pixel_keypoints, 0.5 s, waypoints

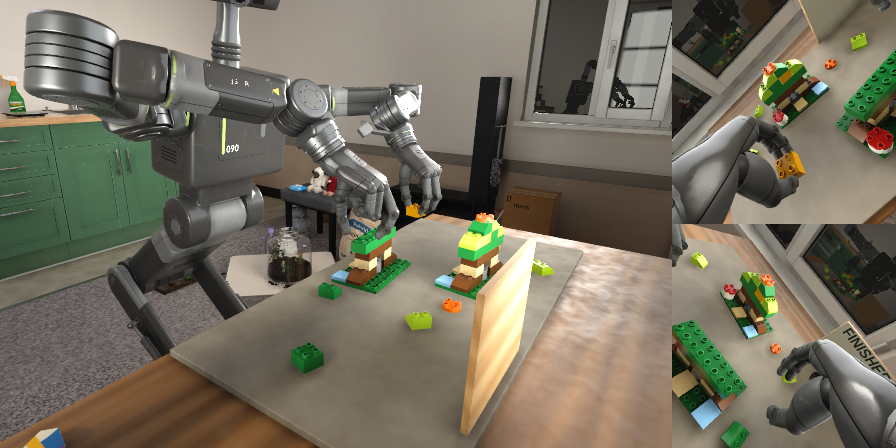R 46 7 737, 0 95 31, 97 7 -21, 41, tips 15 19 124, 23 75 126, 7 75 125, -10 40 66, -21 39 60. L 181 -39 987, -1 95 31, -67 -23 70, 26, tips 15 -27 124, 24 -67 125, 6 -67 125, -10 -42 56, -22 -42 51. Base. Camera 1117, 1 -95 -31

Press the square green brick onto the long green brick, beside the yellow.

R509421336485546325530541365t500500500i500500500m500500500r500500500l500501499 L551381360542470360555473372t504469488i497516495m500516494r500500500l500500500 B500500500
